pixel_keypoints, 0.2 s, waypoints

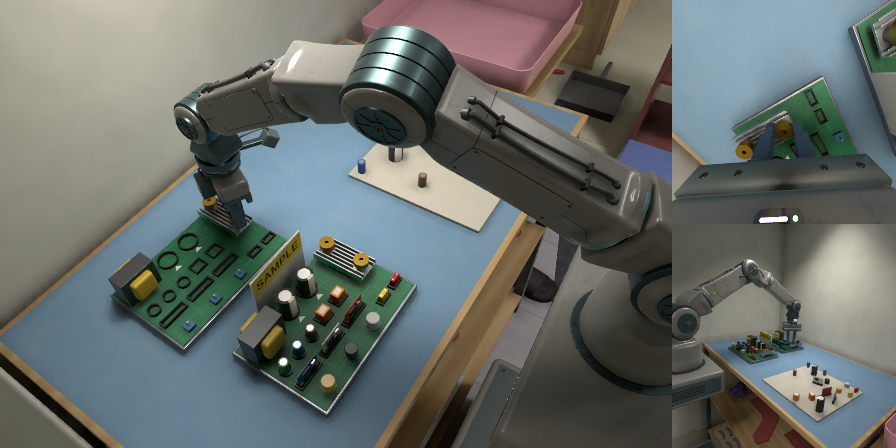R -175 -15 971, 6 64 76, 48 65 -59, 25. Base. Camera 774, -6 -65 -76

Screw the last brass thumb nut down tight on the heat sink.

R385415500397477498404500501 B500500500
